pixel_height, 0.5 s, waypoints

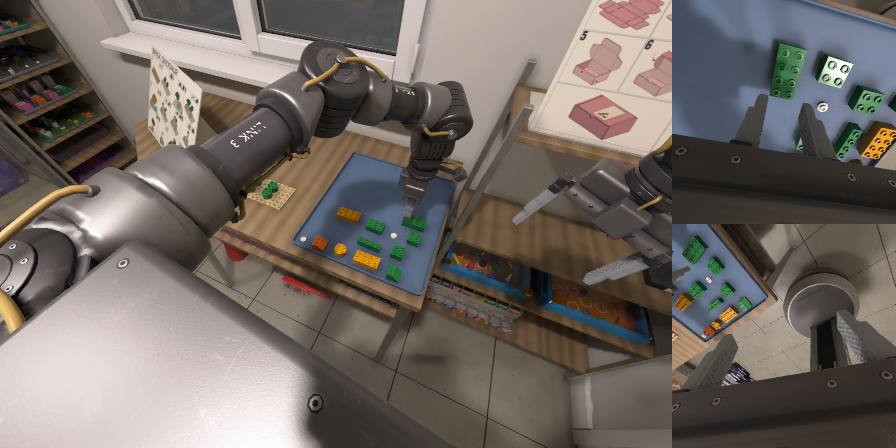R 325 333 218, -21 98 6, 64 18 -75, 110. L 200 548 481, 0 100 0, -43 0 -90, 35. Camera 619, 0 79 61, 100 0 0

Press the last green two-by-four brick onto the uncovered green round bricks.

R556244286 L416213050500500500500
